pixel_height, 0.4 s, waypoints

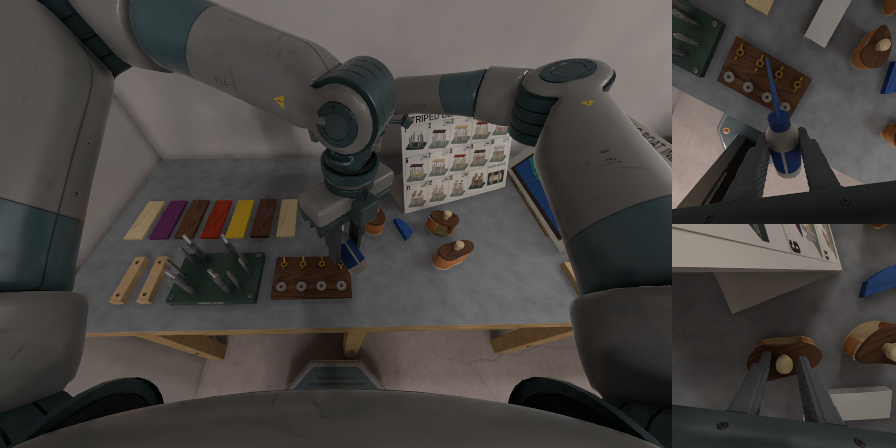R 107 499 591, 0 100 0, -19 0 -98, 36. L 16 360 223, 0 100 0, 79 0 62, 37. Base. Head 0 52. Camera 579, 0 79 62, 100 0 0

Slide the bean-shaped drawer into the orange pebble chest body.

R366178071501500501500 L344248218500500500489 B500501500 E498499
